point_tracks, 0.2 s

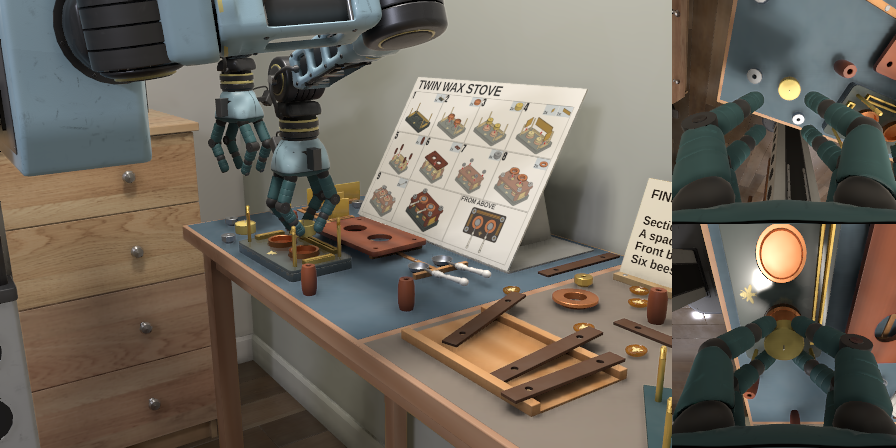R -51 -1 1084, 3 96 27, 85 -16 49, 12, tips 19 -14 130, 19 14 130, -19 16 130, -19 -16 130. L -170 -108 1271, 3 96 27, 79 14 -59, 36, tips 19 26 131, 19 -26 131, -19 -26 131, -19 26 131. Base. Camera 1179, -3 -96 -27
0: (298.9, 145.5, 1.052)
1: (293.0, 224.0, 1.076)
2: (311.3, 220.6, 1.092)
3: (0.019, -0.014, 0.130)
4: (0.019, 0.014, 0.130)
5: (-0.019, 0.016, 0.130)
6: (-0.019, -0.016, 0.130)
10: (236.9, 96.6, 1.239)
11: (252.3, 164.9, 1.255)
12: (230.4, 162.0, 1.288)
13: (0.019, 0.026, 0.131)
14: (0.019, -0.026, 0.131)
15: (-0.019, -0.026, 0.131)
16: (-0.019, 0.026, 0.131)
base: (0.000, 0.000, 0.000)

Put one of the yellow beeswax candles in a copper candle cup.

0: (298.1, 159.6, 1.057)
1: (295.8, 236.7, 1.085)
2: (307.1, 234.5, 1.095)
3: (0.019, -0.008, 0.128)
4: (0.019, 0.003, 0.126)
5: (-0.019, 0.005, 0.126)
6: (-0.019, -0.003, 0.126)
10: (236.9, 96.6, 1.239)
11: (252.3, 164.8, 1.255)
12: (230.4, 162.0, 1.288)
13: (0.018, 0.027, 0.131)
15: (-0.019, -0.026, 0.132)
16: (-0.019, 0.026, 0.132)
